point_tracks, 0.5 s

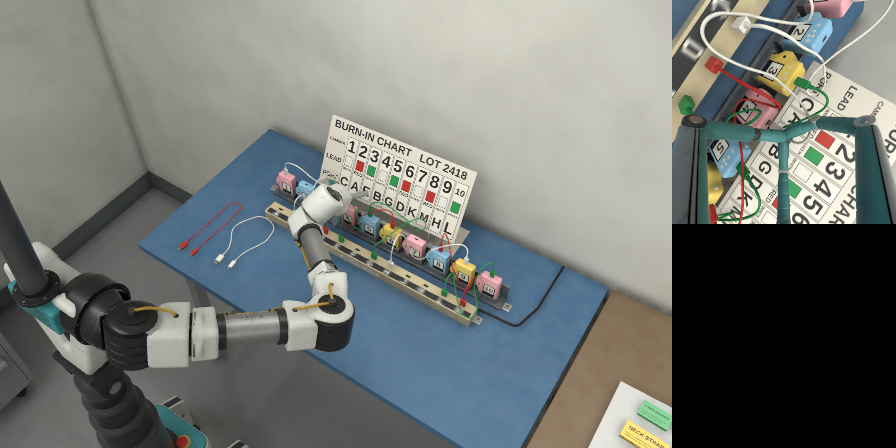R 39 -79 1933, 24 -10 97, 29 -94 -17, 0, tips 0 -3 165, 7 3 168, -7 3 168. Base. Camera 2300, -4 -66 -75
0: (338.6, 198.0, 1.817)
1: (347.4, 198.7, 1.935)
2: (349.4, 192.1, 1.932)
3: (0.000, -0.003, 0.165)
4: (0.007, 0.003, 0.168)
5: (-0.007, 0.003, 0.168)
base: (0.000, 0.000, 0.000)

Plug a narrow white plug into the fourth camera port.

0: (338.3, 197.9, 1.815)
1: (347.3, 198.8, 1.932)
2: (349.4, 192.1, 1.929)
3: (0.000, 0.001, 0.163)
4: (-0.004, -0.002, 0.161)
5: (0.003, -0.002, 0.162)
